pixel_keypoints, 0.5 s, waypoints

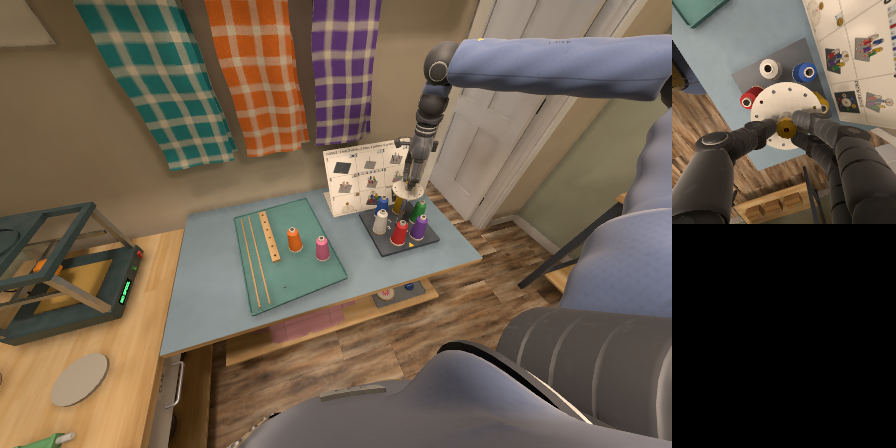R 272 -158 817, 1 68 73, 18 -72 67, 17, tips 0 -20 176, 15 19 177, -15 20 178. Base. Camera 759, 0 -68 -73

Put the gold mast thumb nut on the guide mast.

R583389501579439500569430501t500496500i500504500m500504500 B500500500
